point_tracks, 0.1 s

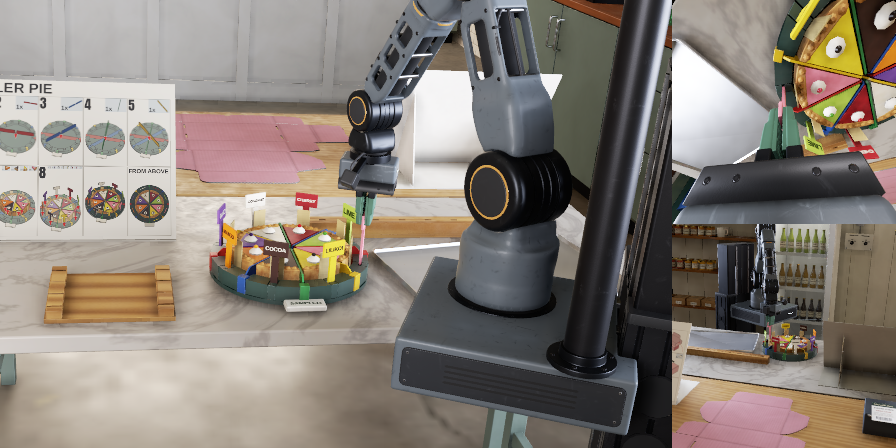R 50 -15 1711, -8 93 36, -98 -13 13, 3. Base. Camera 721, 8 -93 -36
0: (370.0, 147.4, 1.668)
1: (370.4, 215.0, 1.710)
2: (357.3, 213.3, 1.713)
base: (0.000, 0.000, 0.000)

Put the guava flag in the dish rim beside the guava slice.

0: (369.4, 155.1, 1.673)
1: (368.9, 222.1, 1.715)
2: (357.5, 220.6, 1.717)
